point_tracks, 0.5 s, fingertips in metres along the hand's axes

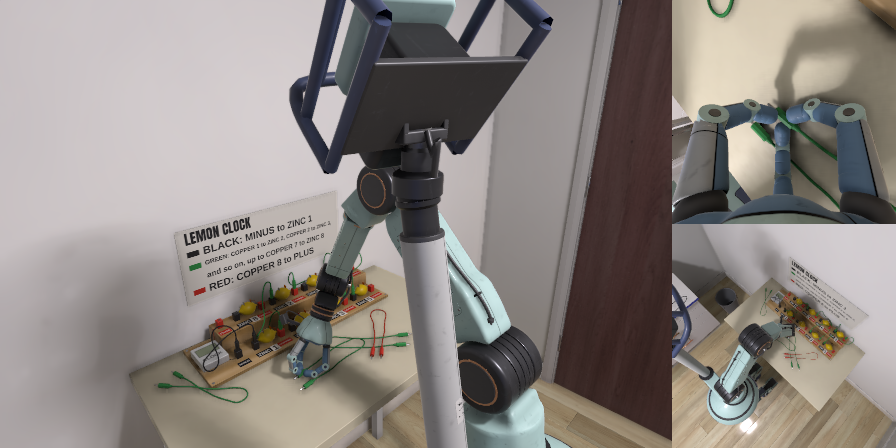R -88 382 1002, -32 94 -8, 59 26 76, 12, tips 0 -16 132, 13 4 132, -11 4 132. Base. Camera 697, -4 -94 -34
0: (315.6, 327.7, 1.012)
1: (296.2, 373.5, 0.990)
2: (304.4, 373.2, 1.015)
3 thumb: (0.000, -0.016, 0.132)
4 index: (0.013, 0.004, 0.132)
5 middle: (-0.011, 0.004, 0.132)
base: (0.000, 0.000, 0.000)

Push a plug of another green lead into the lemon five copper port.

0: (315.5, 329.0, 1.013)
1: (297.7, 374.9, 0.995)
2: (302.8, 374.7, 1.010)
3 thumb: (0.000, -0.013, 0.130)
4 index: (0.004, 0.003, 0.128)
5 middle: (-0.003, 0.002, 0.127)
